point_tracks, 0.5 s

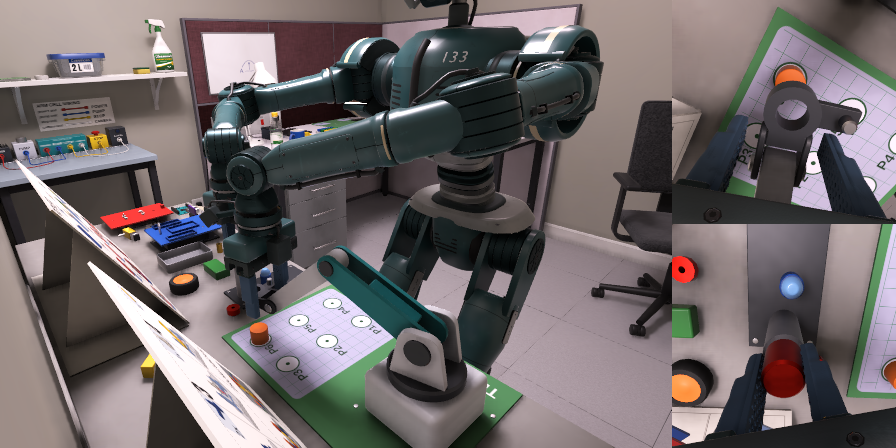R -186 57 804, 4 92 38, 84 18 -52, 28. L -108 119 658, 3 92 38, 54 -33 77, 56. Base. Camera 452, -3 -92 -38
0: (230.4, 193.2, 0.759)
1: (230.1, 249.7, 0.817)
2: (247.8, 255.0, 0.792)
10: (259.3, 228.3, 0.613)
11: (282.1, 287.3, 0.688)
12: (249.7, 310.1, 0.629)
base: (0.000, 0.000, 0.000)

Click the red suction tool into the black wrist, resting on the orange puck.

0: (227.9, 172.2, 0.744)
1: (229.9, 231.9, 0.799)
2: (243.6, 235.5, 0.780)
10: (256.3, 195.1, 0.592)
11: (280.2, 259.6, 0.667)
12: (246.5, 280.5, 0.608)
